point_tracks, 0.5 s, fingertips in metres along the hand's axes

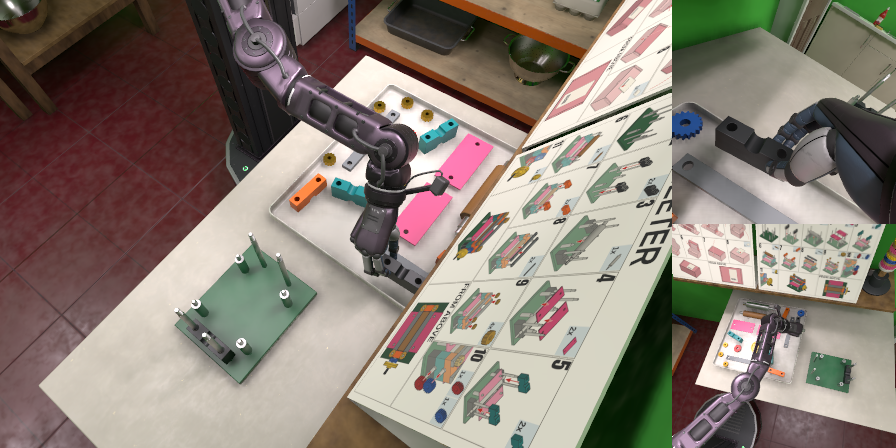R 87 65 785, 27 59 76, -57 73 -37, 17, tips 13 24 105, 20 54 106, 6 54 106, -8 34 48, -18 34 44. Base. Camera 802, -4 -48 -88
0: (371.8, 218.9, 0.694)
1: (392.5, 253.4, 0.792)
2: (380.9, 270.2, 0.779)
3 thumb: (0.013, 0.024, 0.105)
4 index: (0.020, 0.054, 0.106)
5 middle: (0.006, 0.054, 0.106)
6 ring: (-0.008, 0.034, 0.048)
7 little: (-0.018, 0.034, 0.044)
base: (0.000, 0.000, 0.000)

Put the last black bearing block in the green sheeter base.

0: (372.6, 204.6, 0.659)
1: (391.9, 246.0, 0.754)
2: (384.6, 256.4, 0.745)
3 thumb: (0.015, 0.041, 0.100)
4 index: (0.019, 0.046, 0.103)
5 middle: (0.005, 0.045, 0.102)
6 ring: (-0.008, 0.034, 0.047)
7 little: (-0.018, 0.034, 0.043)
